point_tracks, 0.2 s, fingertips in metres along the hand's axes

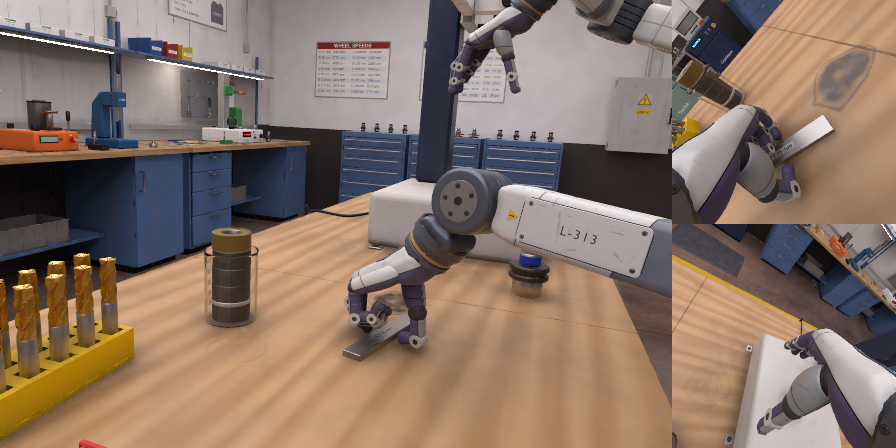R 268 -250 927, -5 98 20, -77 -16 61, 96, tips 15 -12 123, 21 106 124, 4 106 125, -13 107 122, -28 104 102. L 61 149 647, -5 98 20, 81 16 -56, 23, tips 16 -20 107, 17 -73 107, 6 -43 74, -10 -40 66, -22 -39 60. Base. Camera 268, 5 -98 -20
0: (489.5, 15.9, 0.903)
1: (513.8, 85.7, 0.892)
2: (453.2, 85.8, 0.963)
3 thumb: (0.015, -0.012, 0.123)
4 index: (0.021, 0.106, 0.124)
5 middle: (0.004, 0.106, 0.125)
6 ring: (-0.013, 0.107, 0.122)
7 little: (-0.028, 0.104, 0.102)
10: (389.5, 248.6, 0.622)
11: (397.6, 345.0, 0.634)
12: (368.3, 335.3, 0.659)
13 thumb: (0.016, -0.020, 0.107)
14 index: (0.017, -0.073, 0.107)
15 middle: (0.006, -0.043, 0.074)
16 ring: (-0.010, -0.040, 0.066)
17 little: (-0.022, -0.039, 0.060)
base: (0.000, 0.000, 0.000)

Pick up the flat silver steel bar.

0: (489.6, 15.8, 0.903)
1: (513.9, 85.5, 0.892)
2: (453.3, 85.7, 0.963)
10: (389.5, 248.8, 0.622)
11: (397.1, 345.1, 0.635)
12: (368.7, 335.7, 0.658)
13 thumb: (0.017, -0.023, 0.107)
14 index: (0.017, -0.072, 0.108)
